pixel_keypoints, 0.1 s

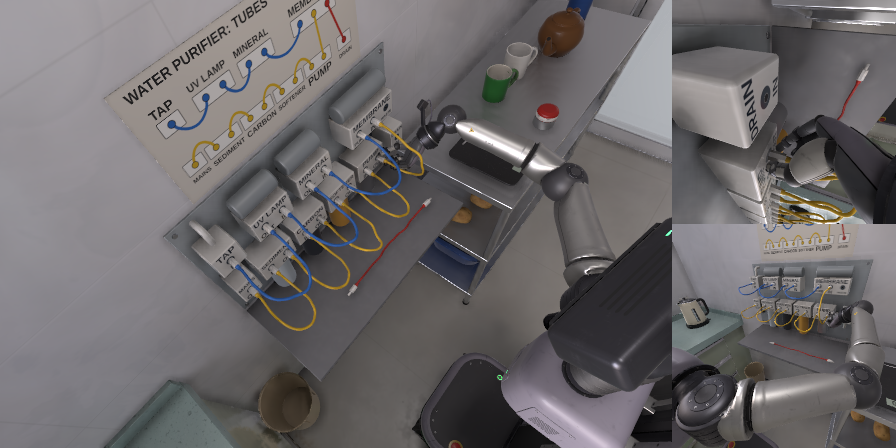R 127 -180 1014, -98 16 7, 16 61 78, 7, tips 11 25 104, 13 54 105, 5 37 60, -8 34 52. Base. Camera 1786, -15 -51 -85

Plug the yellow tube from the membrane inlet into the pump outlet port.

R589388499545393496546408503t503494501i498506499m500500502r500499503 B500500500
